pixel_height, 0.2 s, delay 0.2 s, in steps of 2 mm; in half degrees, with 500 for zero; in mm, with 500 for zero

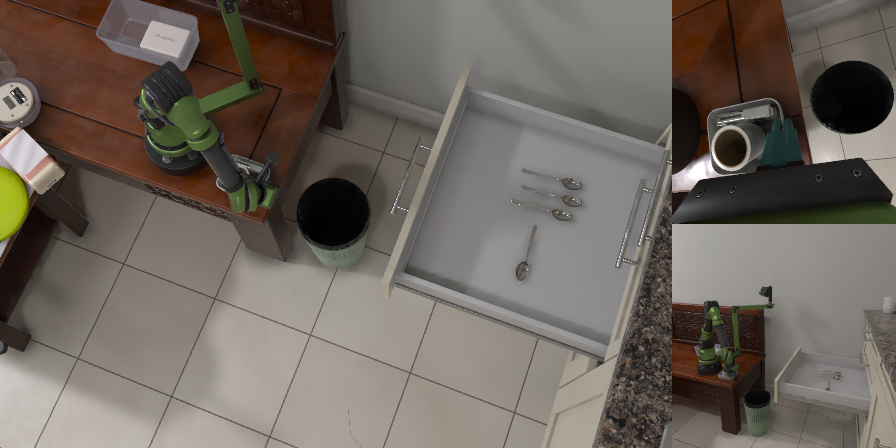R -273 1741 685, 6 88 47, 92 13 -37, 2. Camera 2208, -5 95 32, 100 6 0

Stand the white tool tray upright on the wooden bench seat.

R263184234500500500525
